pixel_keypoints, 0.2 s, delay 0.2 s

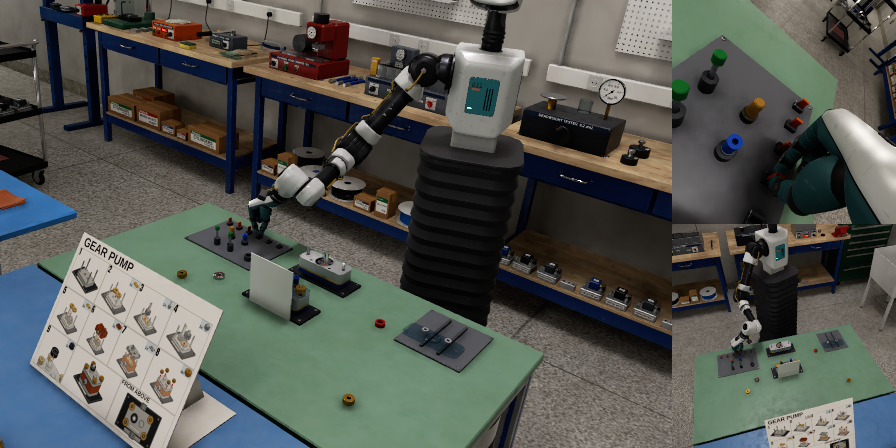R -235 19 1957, -9 90 42, -80 -32 51, 0, tips 15 39 124, 16 54 125, 7 44 73, -10 40 65, -21 39 59. Base. Camera 905, 9 -90 -43

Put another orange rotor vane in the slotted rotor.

R424447496t501508498i502492498m500500496r500500496l500501496 B500500500
